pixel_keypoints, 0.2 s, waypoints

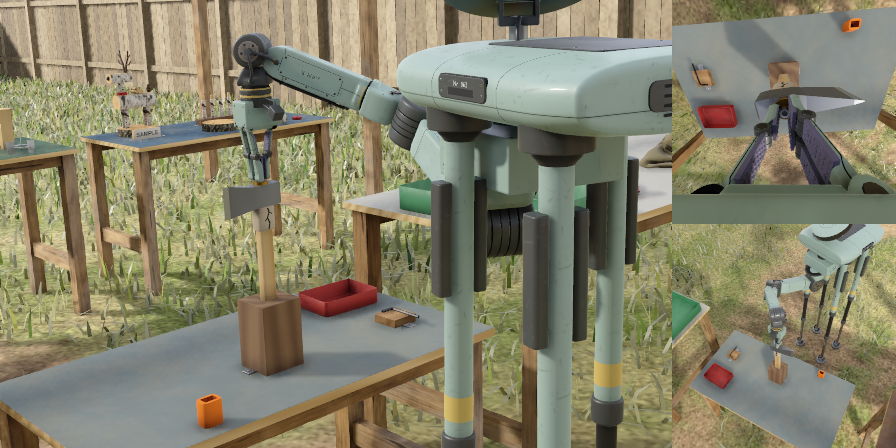R -155 -108 1984, 4 97 24, -80 18 -57, 10. Base. Camera 784, -4 -97 -24

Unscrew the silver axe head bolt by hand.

R421333500426418500421422500 B500500500
